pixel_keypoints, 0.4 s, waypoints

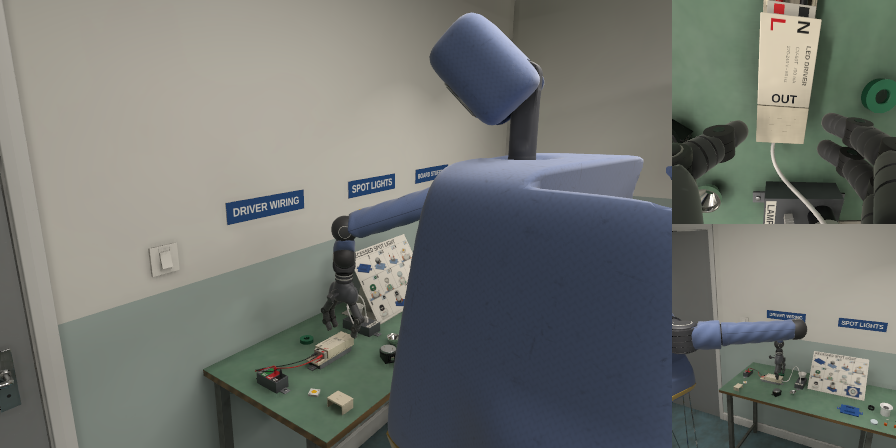R 24 362 1570, -1 96 28, -77 -19 61, 73, tips 0 -48 177, 15 48 178, -15 47 178. Base. Camera 1584, -2 -98 -22

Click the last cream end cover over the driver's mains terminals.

R510595456520644483491635454t500499500i500500500m500501500 B500500500
